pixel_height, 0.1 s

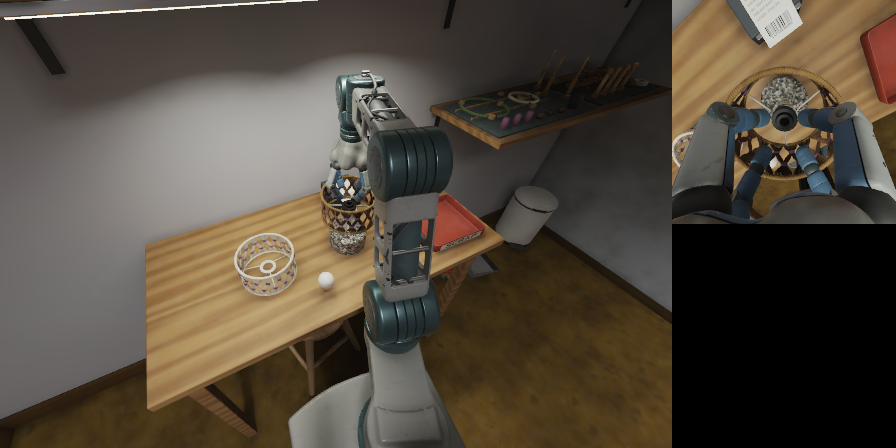R 38 477 614, 0 100 0, 62 0 -78, 54, tips 0 -37 157, 37 0 157, 0 36 157, -36 0 158. Base. Head -18 45. Camera 698, 0 71 71, 100 0 0

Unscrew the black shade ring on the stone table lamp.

R348197192500500500498t500502499i496500499m500496499r504500498
